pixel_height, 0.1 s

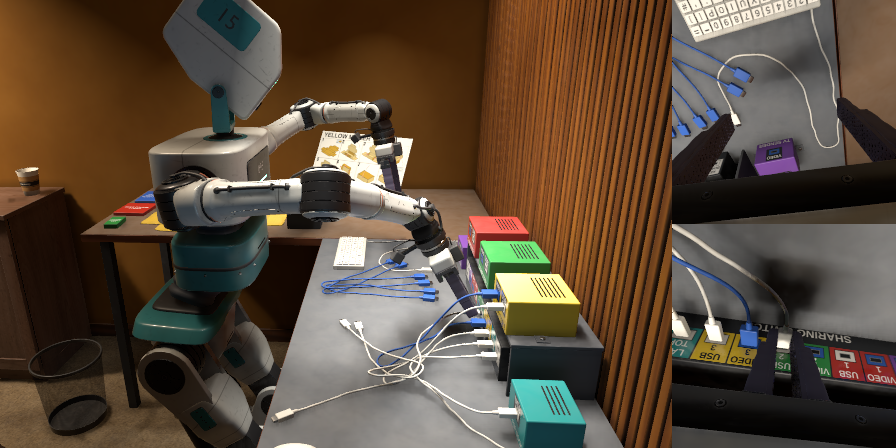R 295 582 1059, 50 87 -5, 9 1 100, 16. L 171 451 1517, 21 98 -4, 19 0 98, 128. Base. Camera 634, -1 33 94, 100 2 0

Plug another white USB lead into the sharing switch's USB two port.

R476307054500500495484 L395196182500500500500 B500500500
